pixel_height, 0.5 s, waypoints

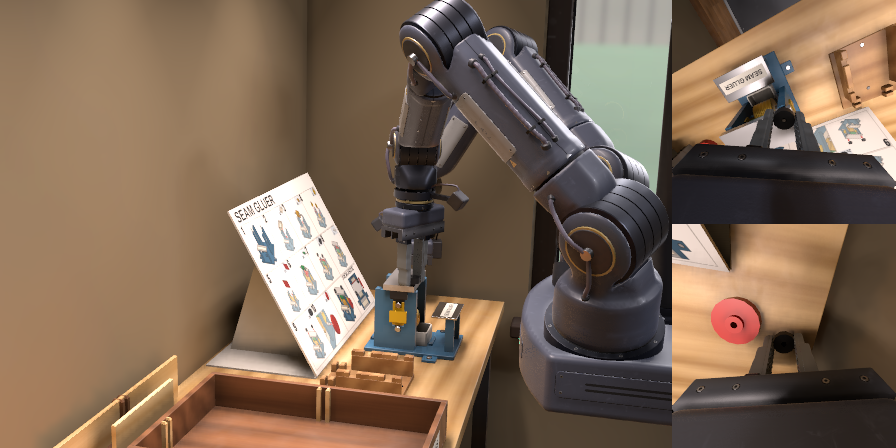R 179 537 1825, -1 100 0, 4 0 100, 26. L 136 414 1503, 0 100 0, -71 0 -71, 27. Base. Camera 552, 0 21 98, 100 -2 0

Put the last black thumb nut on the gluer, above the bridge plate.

R417292015500500500475 L411276138500499500515 B500500500
